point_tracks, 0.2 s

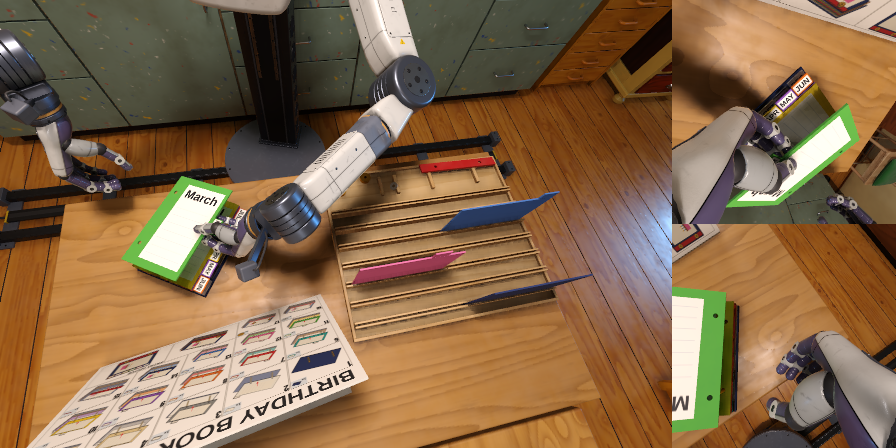R -430 -97 610, 54 24 81, -63 75 20, 31, tips 15 24 124, 21 70 125, 4 70 125, -13 71 121, -27 73 109. L -253 12 584, -95 -24 21, -3 -59 -80, 0, tips 18 -43 122, 22 -56 123, 4 -54 122, -12 -57 122, -27 -59 109. Base. Camera 656, 8 -39 -92
0: (37.8, 147.7, 0.514)
1: (124.1, 164.0, 0.605)
2: (111.5, 184.2, 0.615)
3: (0.015, 0.024, 0.124)
4: (0.021, 0.070, 0.125)
5: (0.004, 0.070, 0.125)
6: (-0.013, 0.071, 0.121)
7: (-0.027, 0.073, 0.109)
10: (257.9, 245.1, 0.558)
11: (199.1, 226.0, 0.576)
12: (203.1, 232.1, 0.592)
13: (0.018, -0.043, 0.122)
14: (0.022, -0.056, 0.123)
15: (0.004, -0.054, 0.122)
16: (-0.012, -0.057, 0.122)
17: (-0.027, -0.059, 0.109)
base: (0.000, 0.000, 0.000)

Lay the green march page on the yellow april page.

0: (37.8, 147.7, 0.514)
1: (124.0, 164.0, 0.605)
2: (111.5, 184.1, 0.615)
10: (259.2, 246.8, 0.569)
11: (200.3, 227.5, 0.582)
12: (204.0, 233.3, 0.598)
13: (0.020, -0.064, 0.112)
14: (0.021, -0.044, 0.118)
15: (0.005, -0.045, 0.117)
